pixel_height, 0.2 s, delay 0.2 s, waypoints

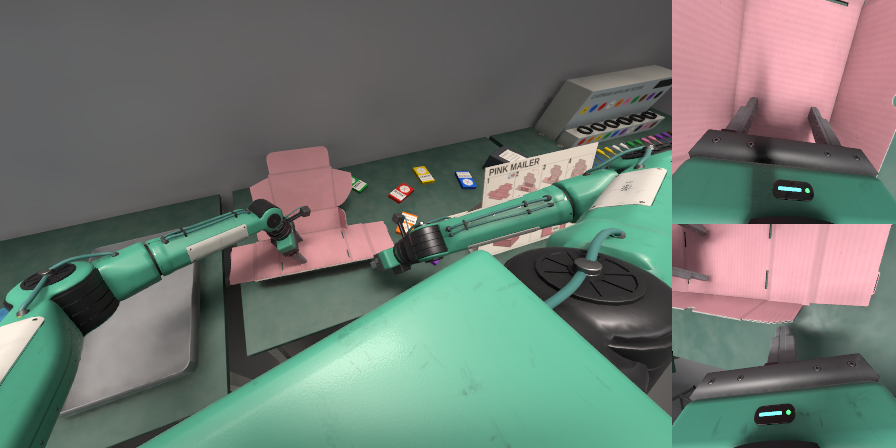R 119 633 346, -44 87 21, 83 30 48, 0. L -117 666 420, 33 94 8, 24 0 -97, 75. Base. Head -29 52. Camera 683, 0 78 62, 100 0 0

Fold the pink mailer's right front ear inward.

R360244059503503493501 L300251007500500500501 B500500500 E502500
